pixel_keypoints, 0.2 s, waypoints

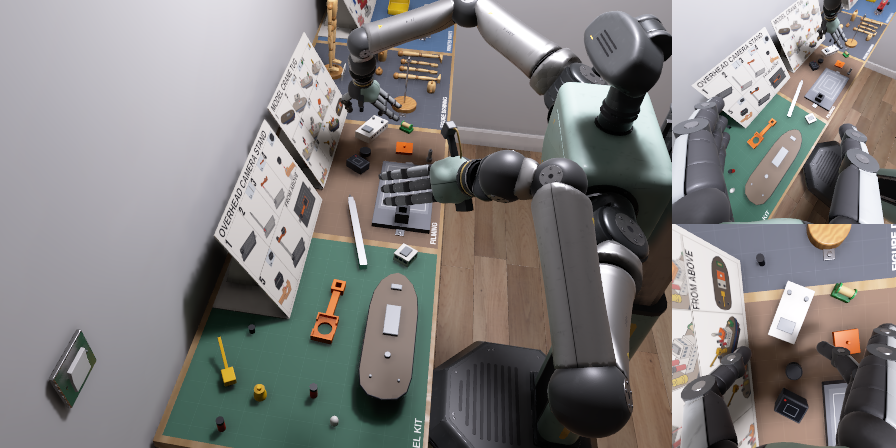R 89 -348 1829, 8 40 91, 98 13 -15, 76, tips 0 -48 145, 23 99 132, 0 46 147, -23 99 132. L 161 -78 1094, -38 -4 92, 91 -20 37, 126, tips 0 76 145, 23 -74 147, 0 -74 147, -23 -74 147. Base. Camera 1188, 1 -70 -72

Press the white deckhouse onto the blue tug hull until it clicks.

R526305538519331541548346528t500500500i500504496m500501500r500504496 L624432500 B500500500
